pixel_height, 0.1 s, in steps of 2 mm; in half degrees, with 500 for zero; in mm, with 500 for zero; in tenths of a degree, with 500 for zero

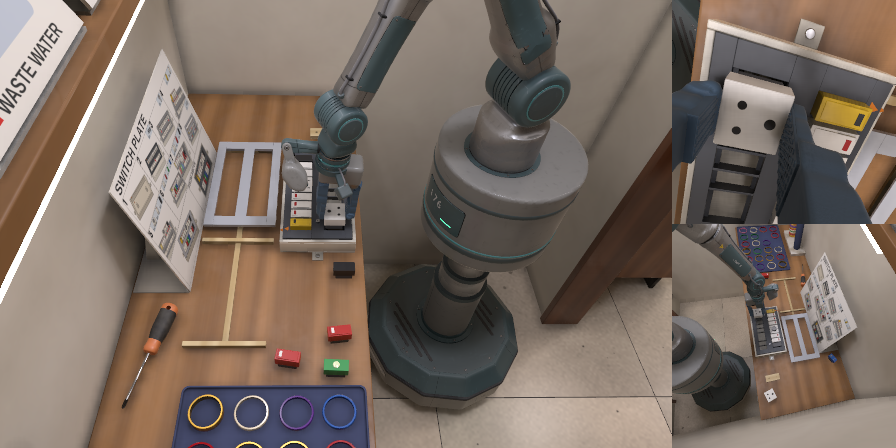R 5 798 713, -9 100 0, -100 -9 -2, 44. Base. Camera 1731, 3 76 65, 100 -4 0

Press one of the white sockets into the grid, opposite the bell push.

R323209467500500500490 B500500500
